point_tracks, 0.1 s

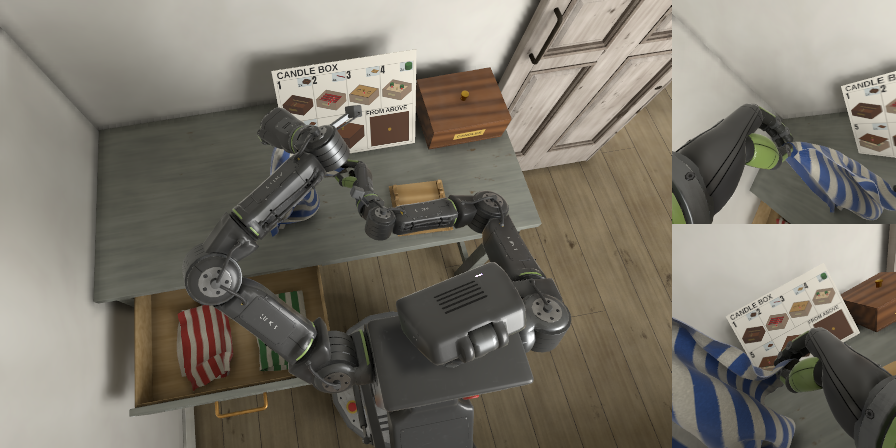R -3 -143 1157, -76 -23 60, 46 -85 25, 0, tips 18 45 122, 24 56 125, 6 50 123, -10 43 56, -22 42 51. L -120 -190 945, -21 15 97, 70 71 4, 0, tips 17 -43 122, 23 -57 125, 6 -54 124, -10 -43 56, -22 -41 51. Base. Camera 2052, -2 -36 -93
0: (370.1, 177.6, 1.085)
1: (332.3, 173.3, 1.155)
2: (335.7, 167.2, 1.160)
3: (0.018, 0.045, 0.122)
4: (0.024, 0.056, 0.125)
5: (0.006, 0.050, 0.123)
6: (-0.010, 0.043, 0.056)
7: (-0.022, 0.042, 0.051)
10: (286.0, 115.8, 0.829)
11: (283.8, 140.1, 0.945)
12: (277.4, 133.6, 0.944)
13: (0.017, -0.043, 0.122)
14: (0.023, -0.057, 0.125)
15: (0.006, -0.054, 0.124)
16: (-0.010, -0.043, 0.056)
17: (-0.022, -0.041, 0.051)
base: (0.000, 0.000, 0.000)

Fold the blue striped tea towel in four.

0: (377.3, 174.3, 1.065)
1: (338.4, 173.2, 1.137)
2: (341.3, 166.8, 1.142)
3: (0.018, 0.062, 0.114)
4: (0.021, 0.043, 0.120)
5: (0.005, 0.044, 0.120)
10: (278.2, 123.5, 0.826)
11: (278.5, 145.2, 0.943)
12: (272.6, 138.2, 0.943)
13: (0.018, -0.061, 0.114)
14: (0.021, -0.046, 0.120)
15: (0.005, -0.047, 0.120)
